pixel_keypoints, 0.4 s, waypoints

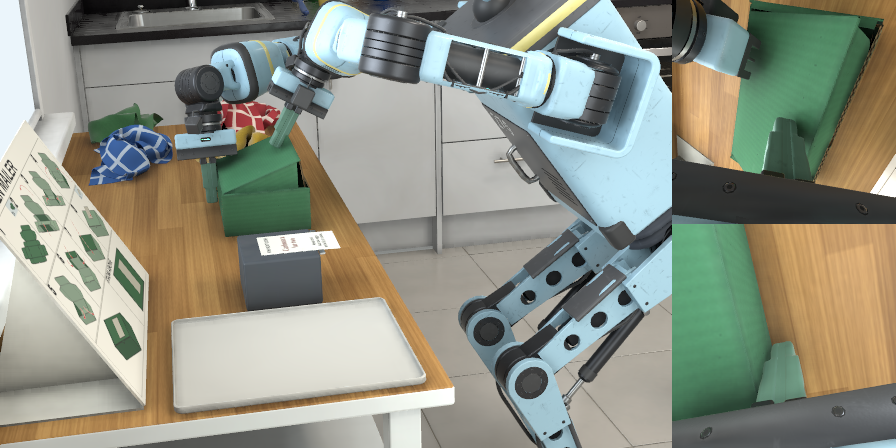R -232 -51 1847, 10 99 7, -98 11 -14, 0. L -108 -154 1804, -46 86 21, 87 39 29, 0. Base. Camera 570, -5 -94 -33

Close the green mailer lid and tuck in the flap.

R369363500382458500369459499 L475320508450410508441403508 B500500500
